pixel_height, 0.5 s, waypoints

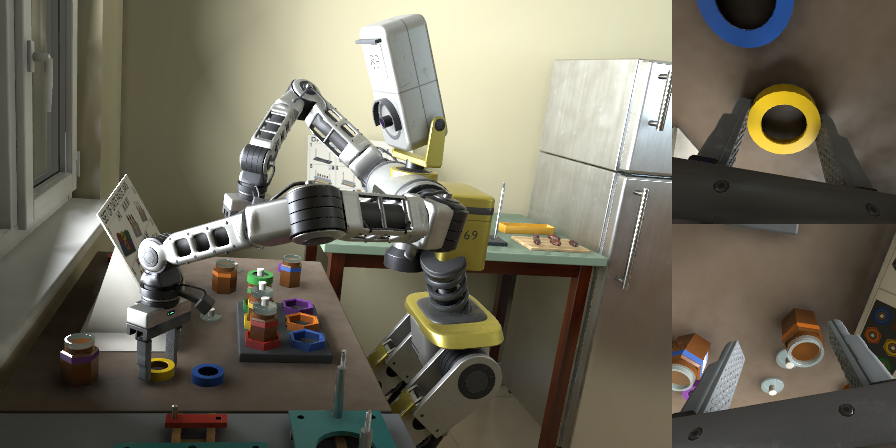R -176 404 1417, -8 99 12, -86 -1 -51, 74. L -262 526 1012, 0 100 0, -45 0 -89, 56. Base. Camera 544, 2 23 97, 99 -10 0

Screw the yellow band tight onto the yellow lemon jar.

R213232128519443519500 L187317090501440500489 B500500500
